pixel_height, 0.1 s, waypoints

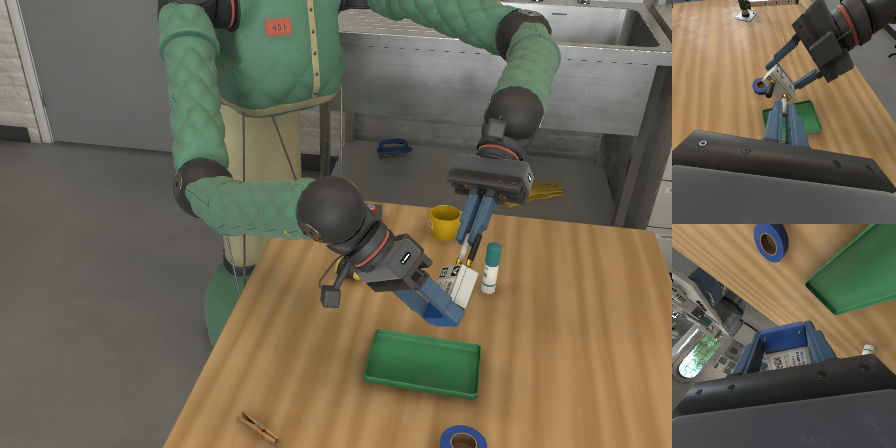R 144 593 697, 72 67 -20, -37 61 70, 54. L 191 532 795, -38 58 -71, -81 16 57, 7. Camera 747, 0 54 84, 100 0 0

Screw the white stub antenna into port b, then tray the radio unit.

R441311156500500500490 L467237214499500500493
